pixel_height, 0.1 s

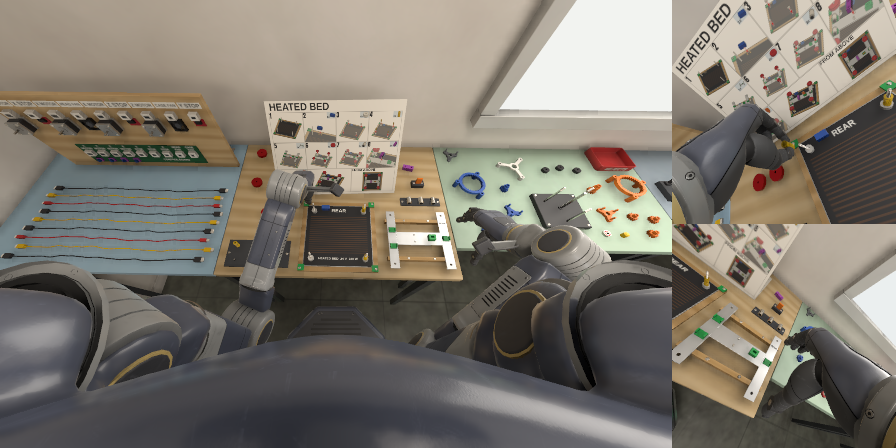R 340 534 227, 0 100 0, 0 0 100, 96, tips 15 -12 123, 21 106 124, 4 106 125, -13 107 122, -28 104 102. L -83 581 386, -1 100 1, -3 1 -100, 0, tips 15 -37 125, 16 -59 126, 7 -45 64, -10 -42 58, -22 -41 52. Base. Head 0 63. Camera 684, 0 89 45, 100 0 0

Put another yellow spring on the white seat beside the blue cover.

R467238151 L310198096500500500501t501493498i501508498m500500500r500500500l500500500 E500500
